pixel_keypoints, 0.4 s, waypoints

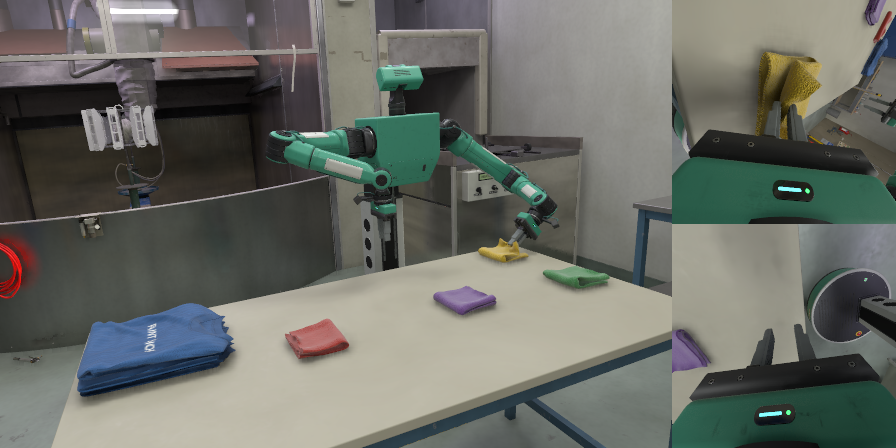R 174 44 1609, 8 97 24, -38 -20 91, 30. L 690 80 1753, -66 74 -13, -64 -64 -42, 10. Base. Camera 1383, -7 -97 -23

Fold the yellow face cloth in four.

R545468500 L693495500672523498677534502 B500500500
